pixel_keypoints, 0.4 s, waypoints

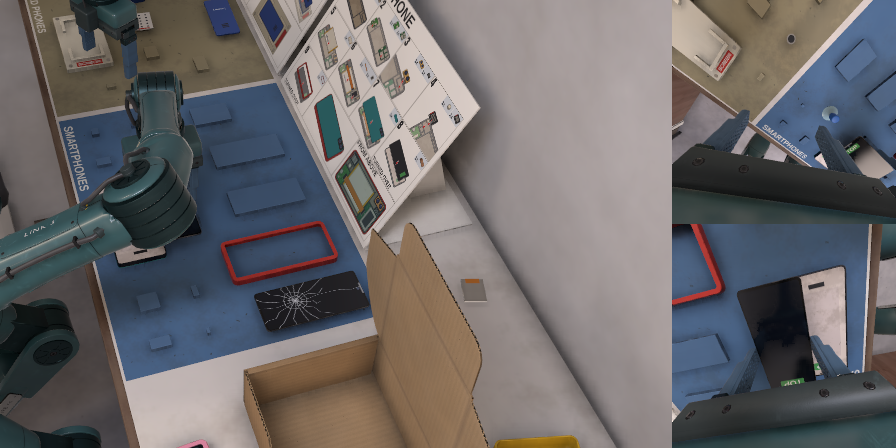R -265 -43 1493, -7 67 74, -93 22 -29, 71. L -374 -277 1580, -8 67 74, 76 52 -39, 92. Base. Camera 1151, 8 -66 -75

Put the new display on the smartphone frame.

R292395497326469497271486498 L267158500 B500500500
